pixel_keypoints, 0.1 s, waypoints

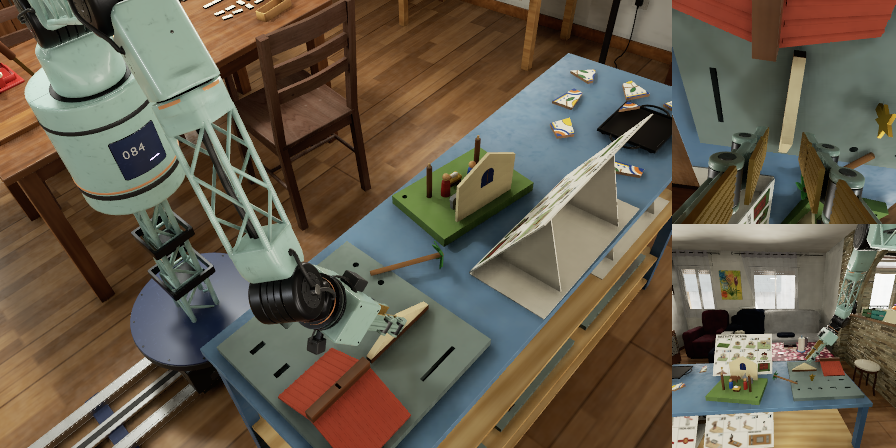R 99 183 1124, 51 24 83, -69 -46 56, 36. Camera 1064, -11 -69 -72

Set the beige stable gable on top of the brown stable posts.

R521628504561650503540627504
